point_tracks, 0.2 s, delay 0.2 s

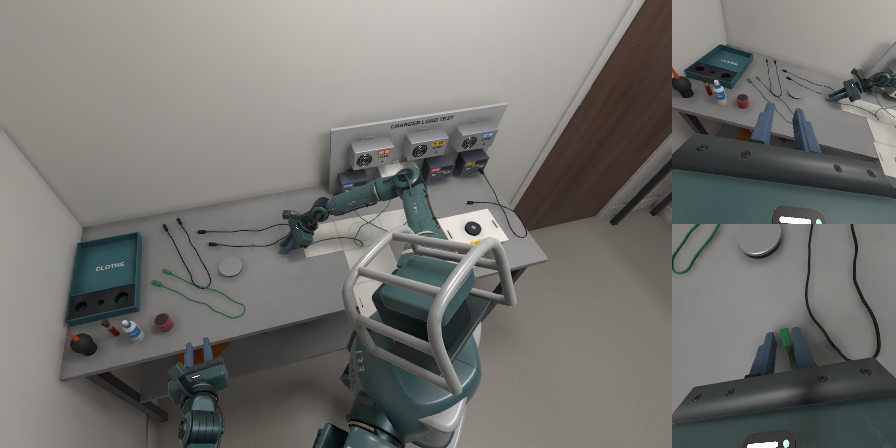R -181 83 1338, -63 62 47, -31 -76 58, 23. L -315 281 866, -32 -46 83, 94 -25 23, 27. Base. Camera 1139, 3 -61 -79
0: (303.9, 225.7, 1.281)
1: (285.2, 251.4, 1.325)
2: (282.4, 241.6, 1.350)
10: (198.5, 388.8, 0.767)
11: (207.7, 342.3, 0.871)
12: (186.7, 348.9, 0.861)
base: (0.000, 0.000, 0.000)

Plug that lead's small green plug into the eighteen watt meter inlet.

0: (303.7, 228.0, 1.293)
1: (285.3, 253.7, 1.336)
2: (282.3, 244.1, 1.361)
